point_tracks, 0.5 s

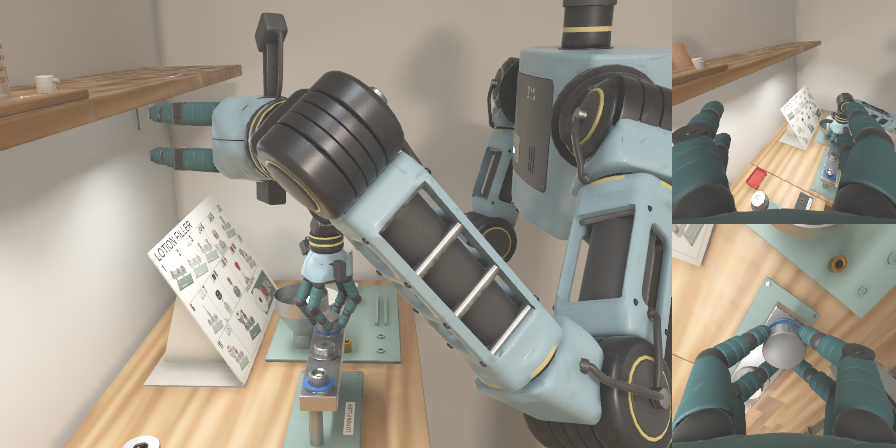R -12 169 1072, 3 95 30, 86 -18 48, 24, tips 20 -20 130, 19 20 131, -19 15 130, -19 -13 129. L -95 -83 561, -42 -16 89, 91 -6 41, 112, tips 19 66 131, 19 -66 131, -19 -66 131, -19 66 131. Base. Camera 619, -3 -95 -30
0: (325.9, 254.7, 1.035)
1: (317.3, 321.1, 1.061)
2: (338.6, 314.9, 1.082)
3: (0.020, -0.020, 0.130)
4: (0.019, 0.020, 0.131)
5: (-0.019, 0.015, 0.130)
6: (-0.019, -0.013, 0.129)
10: (275.0, 138.9, 0.454)
11: (298.7, 133.8, 0.588)
12: (159.8, 134.0, 0.534)
13: (0.019, 0.066, 0.131)
14: (0.019, -0.066, 0.131)
15: (-0.019, -0.066, 0.131)
16: (-0.019, 0.066, 0.131)
base: (0.000, 0.000, 0.000)

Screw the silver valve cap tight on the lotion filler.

0: (324.6, 253.5, 1.037)
1: (314.6, 320.2, 1.062)
2: (339.2, 313.4, 1.084)
3: (0.019, -0.024, 0.130)
4: (0.019, 0.024, 0.131)
5: (-0.019, 0.019, 0.130)
6: (-0.019, -0.016, 0.130)
10: (274.2, 138.0, 0.456)
11: (298.0, 133.4, 0.590)
12: (159.5, 133.4, 0.536)
